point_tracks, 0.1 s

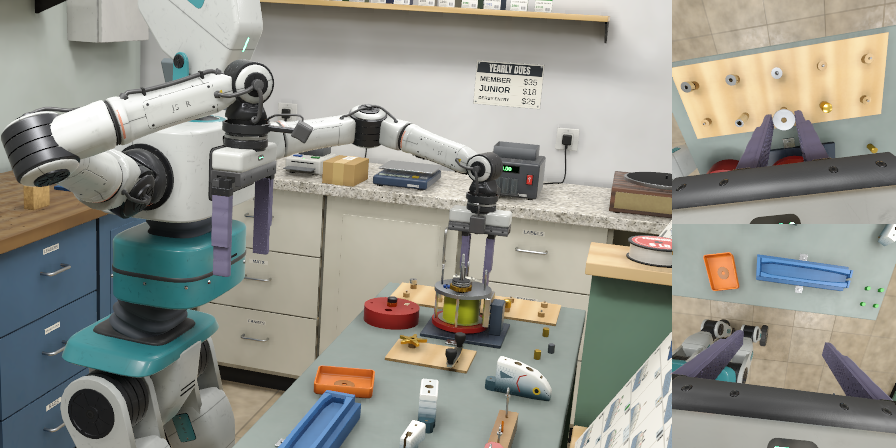R -140 48 1409, -5 97 23, -33 20 -92, 128. L 304 130 2072, -5 97 23, 95 12 -28, 35. Base. Camera 654, 5 -97 -23
0: (243.9, 176.2, 1.381)
1: (261.2, 244.3, 1.477)
2: (219.5, 267.3, 1.340)
10: (478.3, 229.3, 2.045)
11: (485.9, 284.1, 2.065)
12: (461.0, 280.6, 2.080)
base: (0.000, 0.000, 0.000)

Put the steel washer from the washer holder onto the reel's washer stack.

0: (243.9, 176.0, 1.381)
1: (261.2, 244.0, 1.477)
2: (219.6, 267.1, 1.340)
10: (479.4, 209.2, 2.020)
11: (486.0, 264.7, 2.041)
12: (462.6, 261.5, 2.055)
